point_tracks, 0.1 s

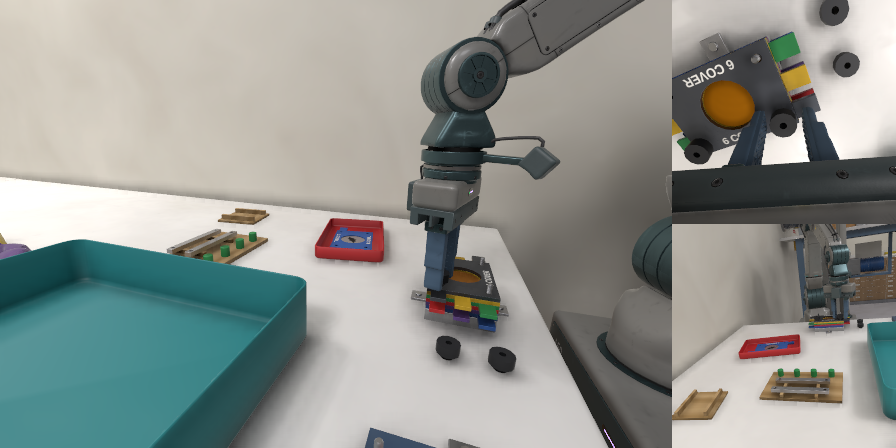R 131 62 404, -1 96 28, -58 22 -78, 33. Base. Camera 231, 2 -96 -28
0: (449.4, 176.9, 0.370)
1: (445.2, 265.1, 0.425)
2: (431.3, 279.7, 0.383)
base: (0.000, 0.000, 0.000)

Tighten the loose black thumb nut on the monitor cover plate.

0: (449.8, 176.5, 0.370)
1: (440.7, 266.3, 0.420)
2: (436.7, 277.4, 0.388)
